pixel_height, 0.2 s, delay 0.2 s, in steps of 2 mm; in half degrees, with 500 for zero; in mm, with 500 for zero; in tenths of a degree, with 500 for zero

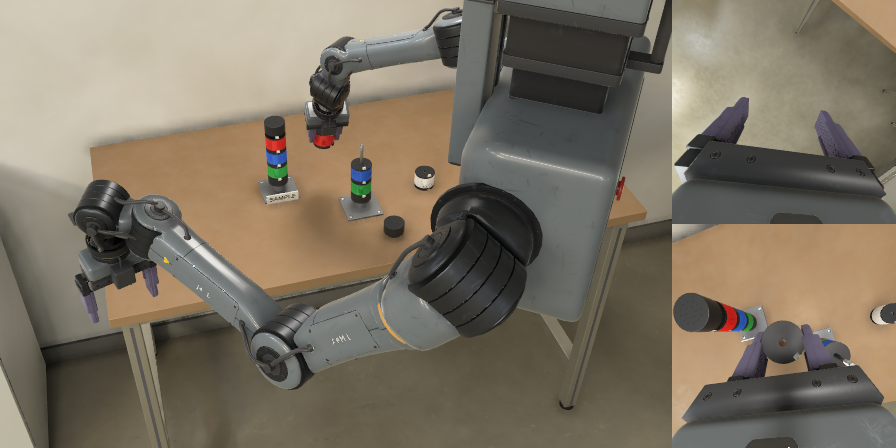R -36 1179 1660, -8 89 45, 99 1 17, 49. L -359 1034 989, -4 100 7, 83 0 56, 94. Base. Camera 2198, 0 66 75, 100 1 0

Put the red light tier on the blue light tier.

R339122526500536499491 L122299582 B500500500
